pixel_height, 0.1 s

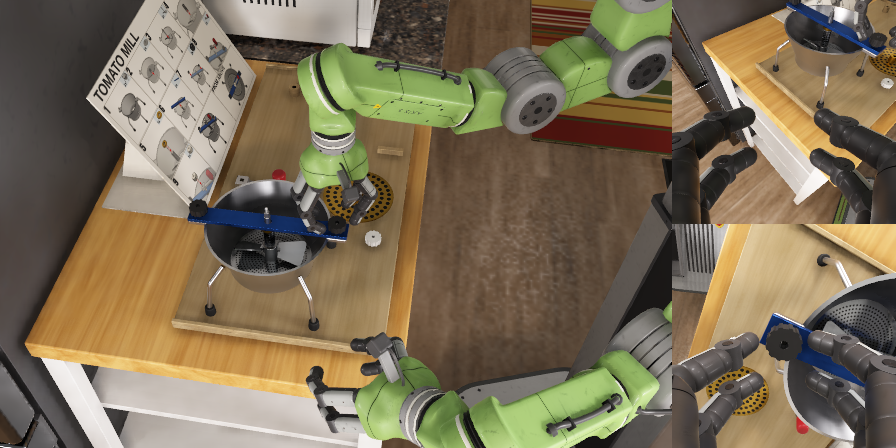R -1 827 734, 0 100 1, -95 1 -31, 37, tips 19 -26 146, 18 26 146, -18 26 146, -18 -26 146. L 12 781 438, -51 58 64, 78 0 62, 44, tips 18 30 146, 18 -30 146, -18 -30 146, -18 30 146. Base. Camera 1003, 0 76 65, 100 0 0

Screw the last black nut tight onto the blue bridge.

R328215175500443500499t500500500i500500500m500500500r500500500 L344371221500500500501t500501500i500500501m500500501r500500500 B500500500
